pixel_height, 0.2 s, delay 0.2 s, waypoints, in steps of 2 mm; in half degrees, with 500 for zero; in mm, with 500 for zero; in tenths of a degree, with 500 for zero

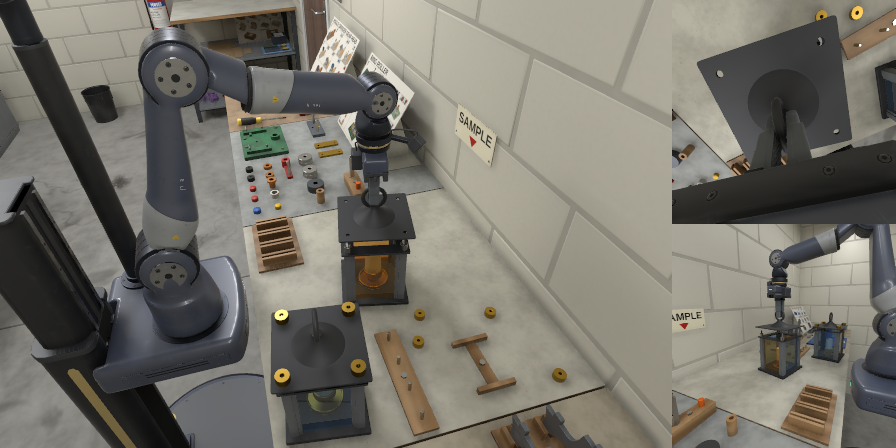R 52 539 752, 0 100 0, 2 0 -100, 9. Base. Camera 1652, -3 63 78, 100 5 0

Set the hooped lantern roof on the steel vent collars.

R373200552500500500491 B500499500
